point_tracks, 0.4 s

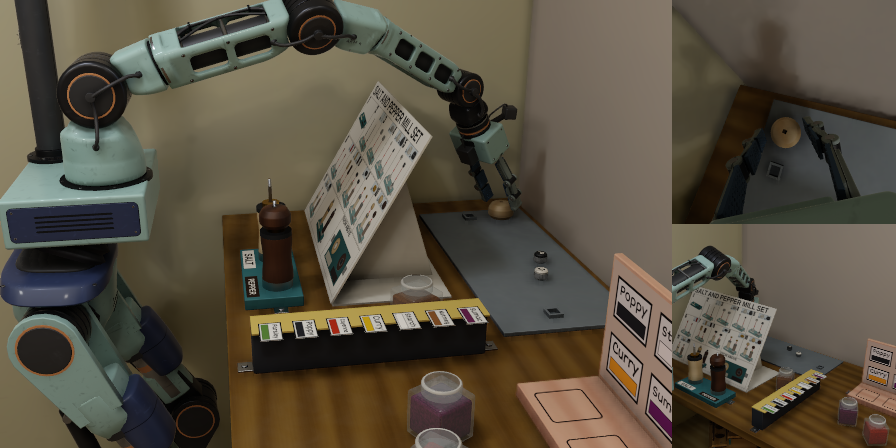R 343 -60 1644, 39 71 59, 62 27 -73, 65. Base. Camera 599, -1 -93 -36
0: (482.7, 151.0, 1.573)
1: (483.3, 189.7, 1.675)
2: (514.8, 199.6, 1.613)
base: (0.000, 0.000, 0.000)

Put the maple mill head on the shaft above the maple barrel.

0: (482.1, 161.8, 1.581)
1: (482.8, 199.6, 1.683)
2: (514.2, 209.8, 1.621)
